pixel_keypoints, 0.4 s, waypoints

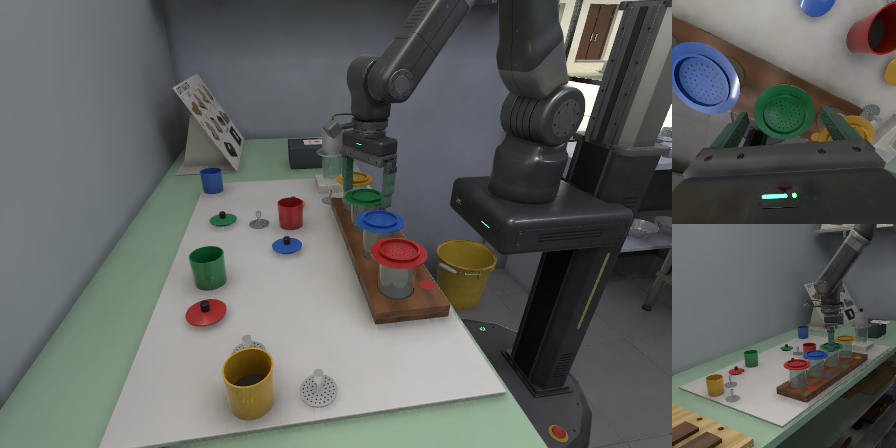R 63 -65 768, -1 89 46, -64 -36 68, 104. Base. Camera 409, 1 -89 -46

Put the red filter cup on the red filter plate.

R510334494527435491492410498 B500500500
